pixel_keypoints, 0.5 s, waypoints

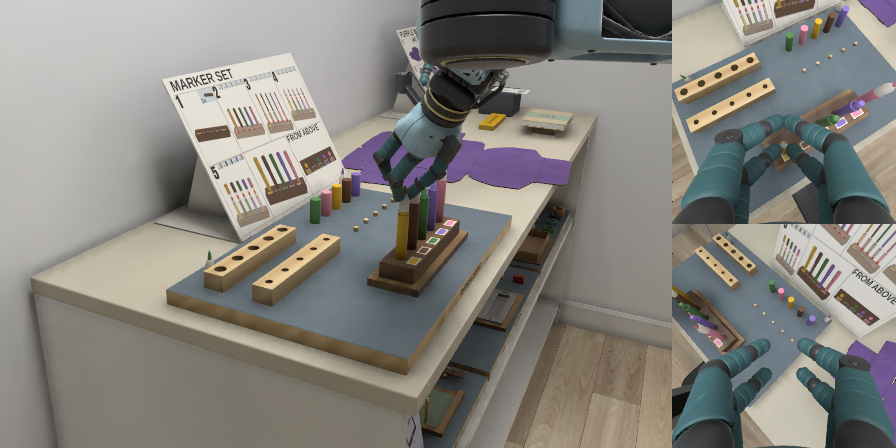R 183 -248 1193, -54 83 14, -32 -36 88, 27, tips 19 -22 131, 19 22 131, -19 22 131, -19 -22 131. L 89 -59 922, -32 60 73, 84 -18 52, 0, tips 19 6 130, 19 -7 130, -19 -10 132, -19 10 132. Base. Camera 456, 3 -93 -37

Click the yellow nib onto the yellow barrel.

R634210502602299505592294501t500502500i500498500m500498500r500502500 L598352504568441503557444503t500498499i500503498m500508497r500492497 B500499500
